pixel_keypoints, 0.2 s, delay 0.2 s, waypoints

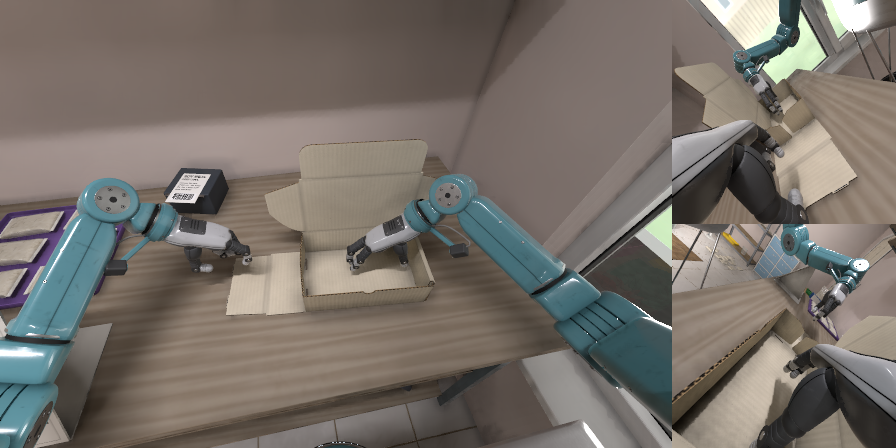R 93 87 615, -2 64 77, -100 3 -5, 96, tips 15 -11 124, 21 103 125, 4 104 126. L -219 84 566, 9 66 75, -97 23 -8, 35, tips 16 -13 111, 15 -84 121, 6 -44 74. Base. Head -11 48. Camera 557, 0 -67 -74

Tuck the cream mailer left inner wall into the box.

R548523544564568538514571538t500498500i500502500m500502500 L367518562382573553402566551t501492495i501509487m500500500 B500501500 E500500
